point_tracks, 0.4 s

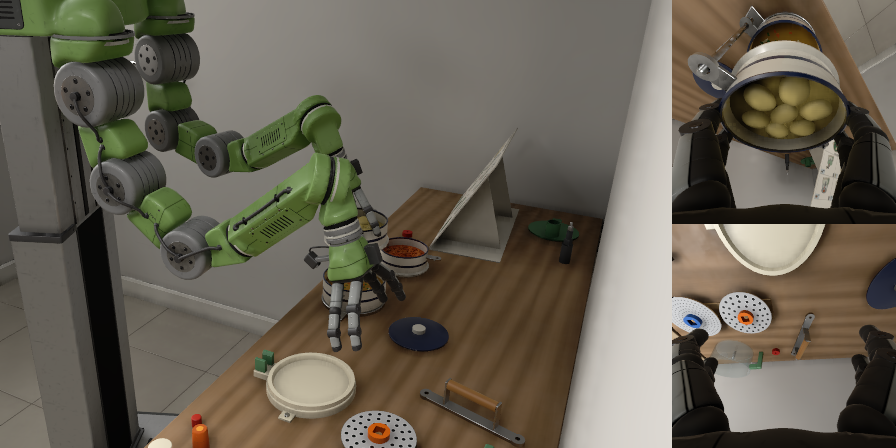R 60 165 1041, 30 93 21, 47 -33 81, 126, tips 19 -88 137, 18 88 138, -18 88 138, -18 -88 138. L 46 -5 1359, 33 81 48, -33 -38 86, 124, tips 19 70 147, 18 -69 148, -18 -69 148, -18 70 147. Base. Camera 724, 3 -92 -39
0: (349.8, 255.3, 1.016)
1: (351.1, 342.4, 0.981)
2: (388.3, 302.0, 1.100)
3: (0.019, -0.088, 0.137)
4: (0.018, 0.088, 0.138)
5: (-0.018, 0.088, 0.138)
6: (-0.018, -0.088, 0.138)
10: (338.1, 174.1, 1.301)
11: (344.9, 208.7, 1.421)
12: (368.2, 233.6, 1.297)
13: (0.019, 0.070, 0.147)
14: (0.018, -0.069, 0.148)
15: (-0.018, -0.069, 0.148)
16: (-0.018, 0.070, 0.147)
base: (0.000, 0.000, 0.000)

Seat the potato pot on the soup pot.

0: (349.5, 255.1, 1.016)
1: (350.8, 342.2, 0.981)
2: (388.1, 301.8, 1.100)
5: (-0.018, 0.089, 0.137)
6: (-0.018, -0.089, 0.137)
10: (337.5, 181.3, 1.307)
11: (345.5, 216.3, 1.421)
12: (366.2, 239.1, 1.309)
13: (0.017, 0.035, 0.151)
14: (0.022, -0.013, 0.150)
15: (-0.014, -0.016, 0.150)
16: (-0.014, 0.015, 0.149)
